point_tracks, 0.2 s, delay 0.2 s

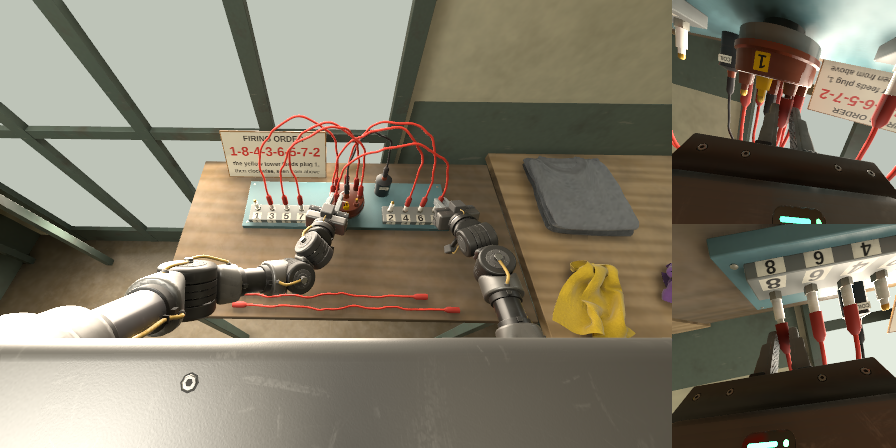R 324 -67 870, -10 -51 86, -99 10 -6, 16. L 1 -77 846, 27 -69 68, -96 -23 14, 16. Base. Head 0 60. Camera 819, 0 -50 -86
0: (458.5, 220.8, 0.767)
1: (445.7, 200.8, 0.871)
2: (434.4, 201.9, 0.869)
10: (323.5, 225.1, 0.765)
11: (329.5, 196.0, 0.848)
12: (341.0, 198.7, 0.843)
base: (0.000, 0.000, 0.000)
head: (-0.001, 1.048)

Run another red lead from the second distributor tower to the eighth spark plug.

0: (455.1, 224.7, 0.790)
1: (440.6, 205.6, 0.894)
2: (434.5, 206.2, 0.893)
10: (323.9, 229.2, 0.785)
11: (332.0, 201.5, 0.869)
12: (338.3, 203.0, 0.866)
